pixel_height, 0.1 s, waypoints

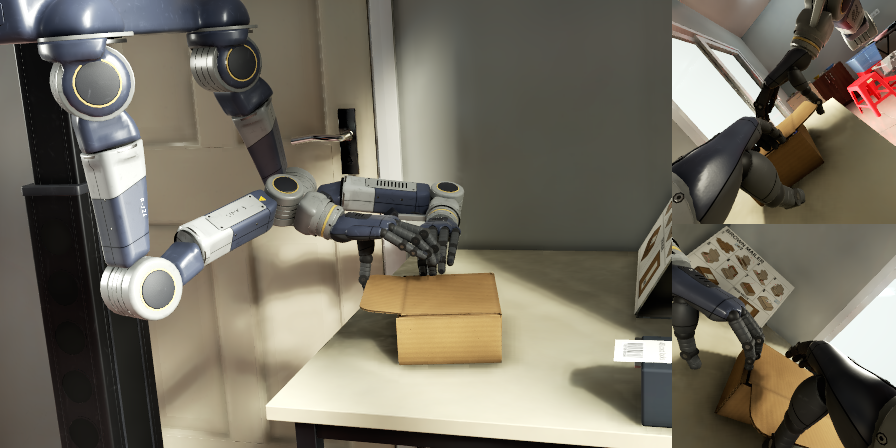R 84 403 1438, 45 88 -14, 85 -47 -23, 96, tips 8 -21 117, 21 108 122, 4 110 122, -12 107 122, -27 102 104. L 131 440 1521, -11 78 -61, 18 62 76, 69, tips 15 -3 125, 19 -88 125, 3 -86 124, -12 -91 122, -27 -91 108. Base. Camera 498, -2 21 98, 100 7 0

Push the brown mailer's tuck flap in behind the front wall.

R411266105501501500500t507509504i500498501l499503498 L425290037508503501486t500500500i502524499m502515499r500501499l499499500 B500500500
